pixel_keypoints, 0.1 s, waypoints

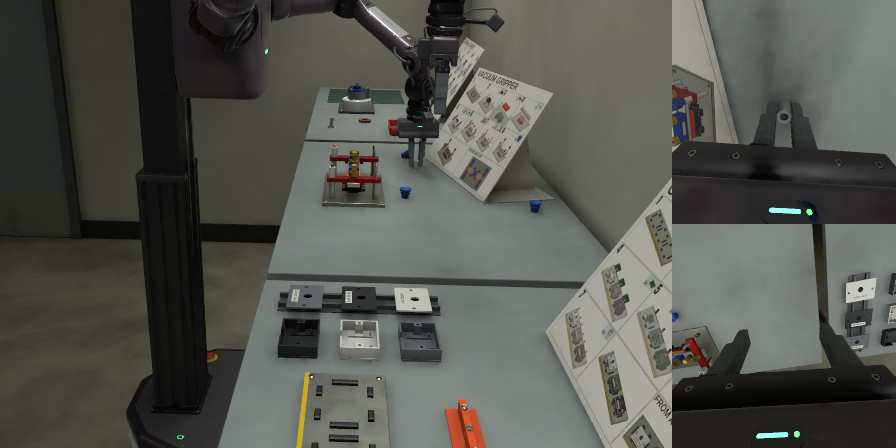R 189 -221 1242, -2 93 36, -12 35 -93, 79. L 225 -175 1923, -2 93 36, -100 1 -9, 14. Base. Camera 1390, 2 -93 -36

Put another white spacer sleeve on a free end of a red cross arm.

R608217500601311500602326500 L582317490574381490583381490 B500500500
